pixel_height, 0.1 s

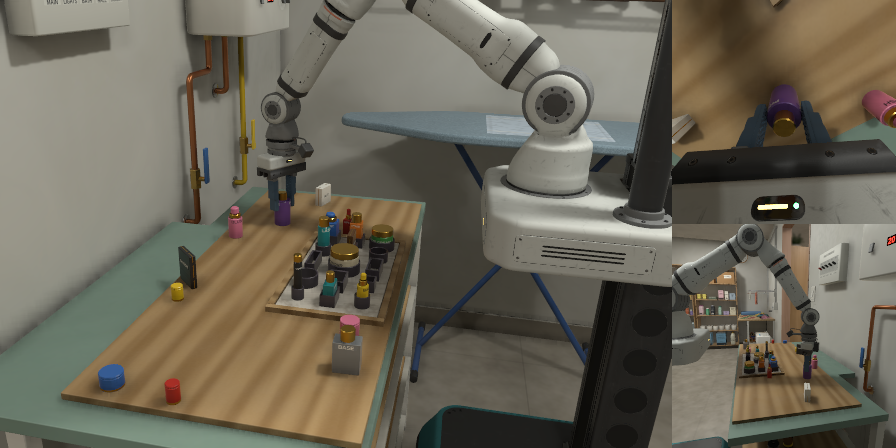R -114 481 1346, 0 100 0, -67 0 -74, 39. Base. Camera 544, 1 37 93, 100 -2 0

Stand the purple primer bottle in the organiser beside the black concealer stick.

R281202063500500500495 B500500500
